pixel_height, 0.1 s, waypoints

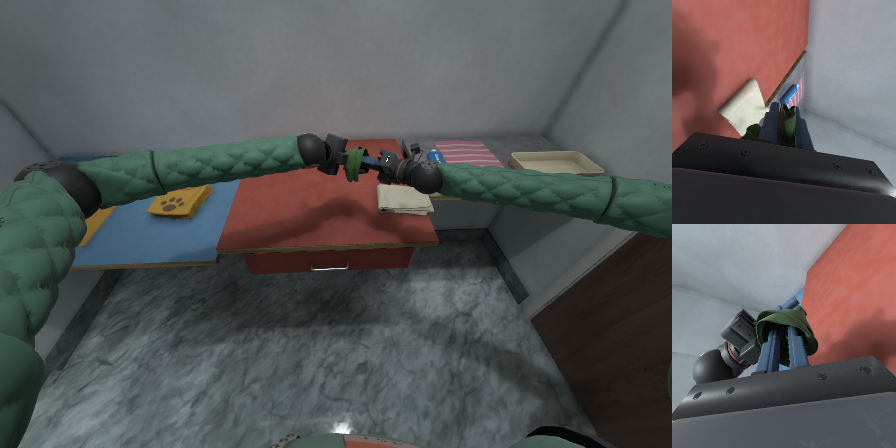R 80 428 685, -77 15 61, 46 80 38, 13. L 40 451 746, 53 50 68, 31 -87 39, 15. Base. Head -3 45. Camera 810, 0 72 70, 100 0 0

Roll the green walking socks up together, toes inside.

R372163387516496487500 L347156359500500500495 B500500500 E498496
